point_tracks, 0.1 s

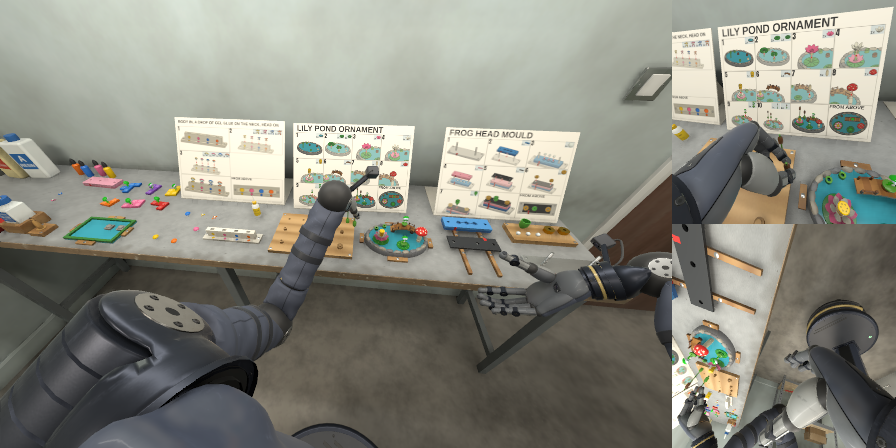R 341 112 500, -92 -23 32, 0 81 59, 96, tips 15 -12 123, 21 106 124, 4 106 125, -13 107 122, -28 104 102. L 57 -33 711, 46 50 73, 40 62 -68, 0, tips 15 -35 124, 16 -55 126, 7 -44 65, -10 -41 58, -21 -41 53. Base. Head 35 42. Camera 547, 0 -74 -67
0: (561.6, 293.4, 0.462)
1: (504.8, 255.6, 0.466)
2: (483.1, 292.3, 0.534)
3: (0.015, -0.012, 0.123)
4: (0.021, 0.106, 0.124)
5: (0.004, 0.106, 0.125)
6: (-0.013, 0.107, 0.122)
7: (-0.028, 0.104, 0.102)
10: (335.8, 188.1, 0.623)
11: (355.1, 214.1, 0.704)
12: (352.1, 210.3, 0.718)
13: (0.015, -0.035, 0.124)
14: (0.016, -0.055, 0.126)
15: (0.007, -0.044, 0.065)
16: (-0.010, -0.041, 0.058)
17: (-0.021, -0.041, 0.053)
base: (0.000, 0.000, 0.000)
head: (0.611, 0.734)

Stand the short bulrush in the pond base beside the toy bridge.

0: (561.7, 293.4, 0.462)
1: (504.9, 255.6, 0.466)
2: (483.1, 292.3, 0.534)
10: (353.8, 187.8, 0.617)
11: (371.3, 214.2, 0.698)
12: (368.0, 210.3, 0.711)
13: (0.016, -0.043, 0.122)
14: (0.017, -0.046, 0.123)
15: (0.007, -0.045, 0.064)
17: (-0.021, -0.041, 0.052)
